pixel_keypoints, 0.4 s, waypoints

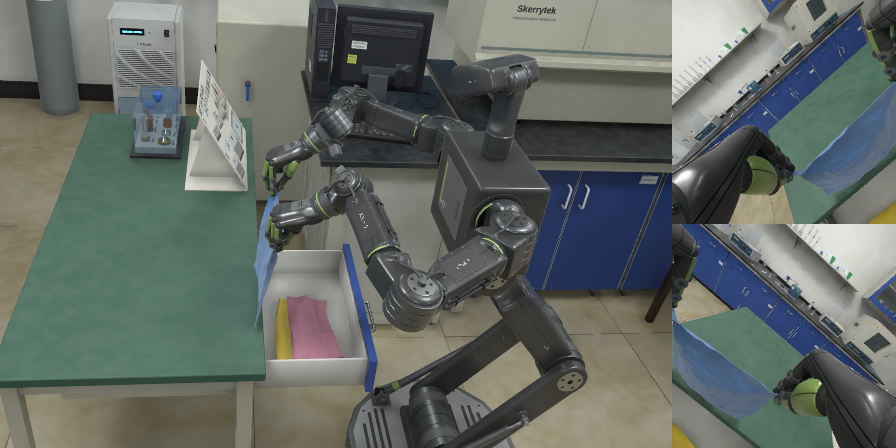R -149 -82 1691, -29 83 48, -93 -12 -36, 0, tips 14 44 125, 21 51 126, 7 48 126, -10 43 56, -22 42 51. L -124 44 1507, -31 79 53, 95 27 16, 0, tips 13 -43 124, 21 -50 126, 5 -47 125, -10 -43 56, -22 -42 51. Base. Camera 1918, 9 -83 -55

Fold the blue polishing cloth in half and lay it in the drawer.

R455372494452438497442438496t504526488i498486494m498488494r500499500l500500500 L463448495456518496447516496t504476489i499515494m501511493r500500500l500500500 B500500500
